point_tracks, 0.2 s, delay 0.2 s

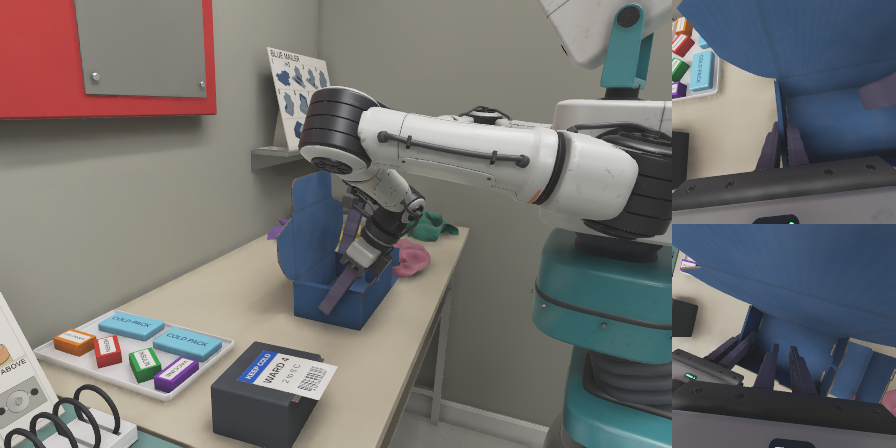R 21 54 961, -27 96 7, 18 -2 98, 20. L -15 161 875, -52 78 36, 37 -18 91, 11. Base. Camera 429, 3 -96 -27
0: (360.0, 194.8, 0.952)
1: (343.3, 248.4, 0.941)
2: (346.2, 246.9, 0.981)
10: (360.1, 258.7, 0.831)
11: (330.6, 301.1, 0.889)
12: (324.6, 306.5, 0.861)
base: (0.000, 0.000, 0.000)

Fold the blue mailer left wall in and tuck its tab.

0: (327.0, 209.6, 0.884)
1: (310.5, 268.0, 0.871)
2: (311.8, 265.6, 0.907)
10: (359.9, 262.6, 0.835)
11: (330.2, 305.8, 0.888)
12: (325.0, 310.6, 0.862)
